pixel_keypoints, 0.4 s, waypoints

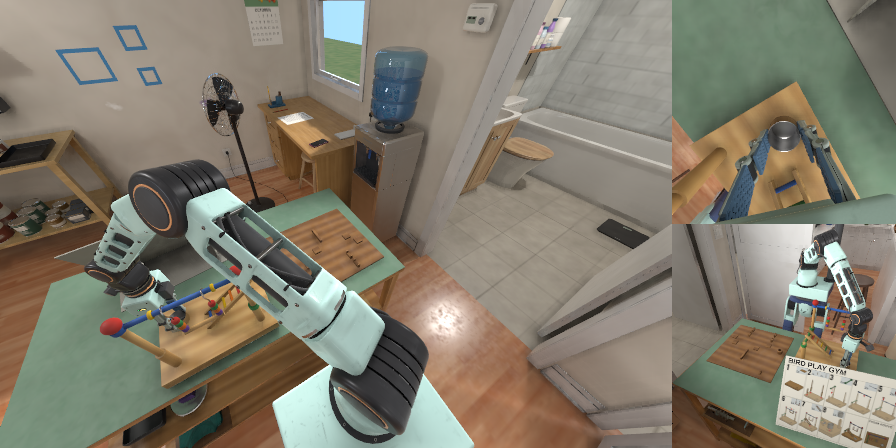R -488 286 687, 0 72 70, -28 -67 69, 48. Base. Camera 751, 0 -71 -70

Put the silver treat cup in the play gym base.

R320610505340652510343625499 B500499500
